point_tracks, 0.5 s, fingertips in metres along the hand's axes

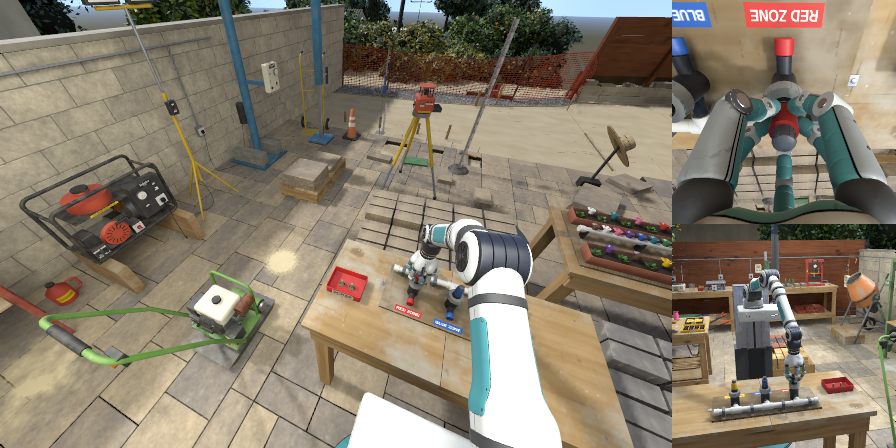R 341 220 1024, 0 73 69, -22 -67 71, 23, tips 0 -20 145, 19 -6 146, 11 15 145, -11 16 145, -19 -6 146. Base. Camera 981, 0 -72 -69
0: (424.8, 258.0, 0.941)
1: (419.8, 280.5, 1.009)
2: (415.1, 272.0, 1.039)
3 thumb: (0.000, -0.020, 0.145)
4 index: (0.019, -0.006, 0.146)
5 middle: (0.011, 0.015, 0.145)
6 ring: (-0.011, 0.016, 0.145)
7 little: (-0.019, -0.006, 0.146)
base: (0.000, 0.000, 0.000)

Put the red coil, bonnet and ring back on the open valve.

0: (424.7, 258.3, 0.943)
1: (418.9, 279.3, 1.015)
2: (415.8, 273.6, 1.035)
3 thumb: (0.000, -0.006, 0.137)
4 index: (-0.003, -0.001, 0.133)
5 middle: (-0.001, -0.002, 0.133)
6 ring: (0.000, -0.002, 0.133)
7 little: (0.001, 0.003, 0.133)
